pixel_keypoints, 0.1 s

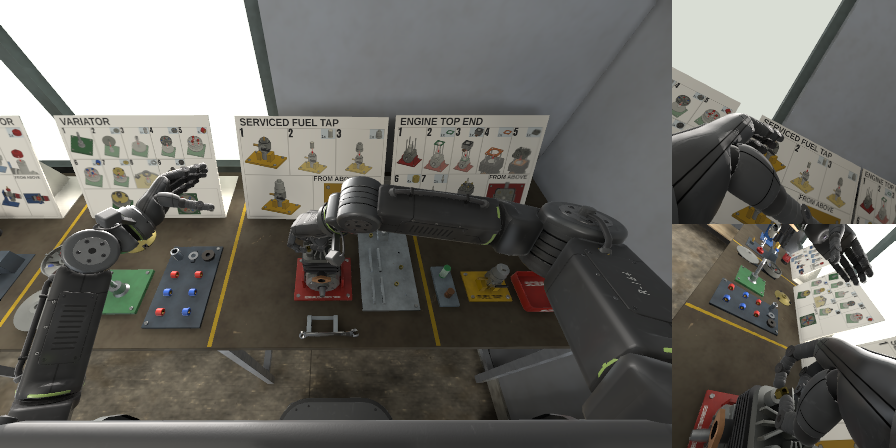R -56 54 573, 0 60 80, -91 -34 25, 0, tips 9 32 90, 22 46 92, 5 36 60, -8 33 54, -18 33 48. L -255 -72 528, 90 -17 41, 35 84 -42, 81, tips 13 10 103, 18 -89 104, 3 -89 105, -11 -90 102, -24 -88 86. Base. Head 0 53. Camera 676, 0 -60 -80

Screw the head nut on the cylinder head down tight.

R468484501t506505497i496492496m500500500r500500499l500500500 L295455500373474500366414500 B500500500
